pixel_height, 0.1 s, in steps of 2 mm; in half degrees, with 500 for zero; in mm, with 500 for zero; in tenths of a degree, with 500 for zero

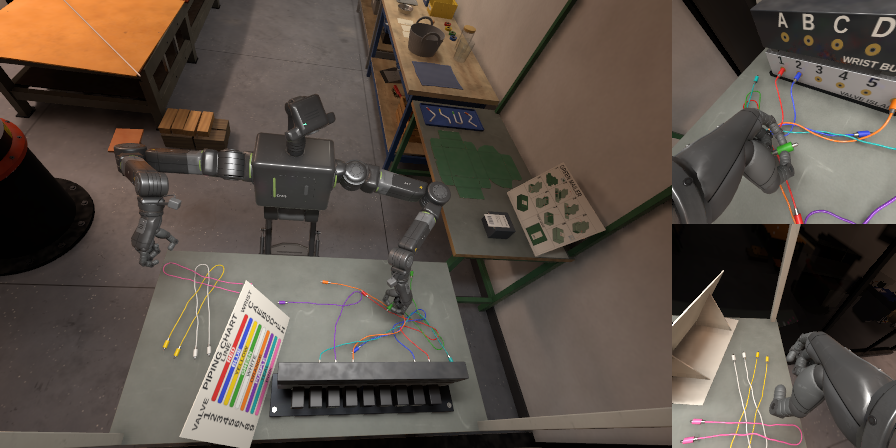R -383 887 442, 31 94 -16, -47 1 -88, 25, tips 16 19 106, 16 74 108, 6 44 74, -10 40 66, -21 39 60. L 373 1099 400, -35 92 -17, -79 -19 58, 2, tips 17 -34 106, 20 -57 108, 7 -45 63, -10 -43 56, -22 -42 50. Base. Camera 2057, 12 81 57, 99 -15 0

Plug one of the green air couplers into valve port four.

R164256585500500500501t501500500i500500500m500500500r500500500l500500499 L387312478501479501498t501493497i501508495m500501501r500500500l501501501 B500500500
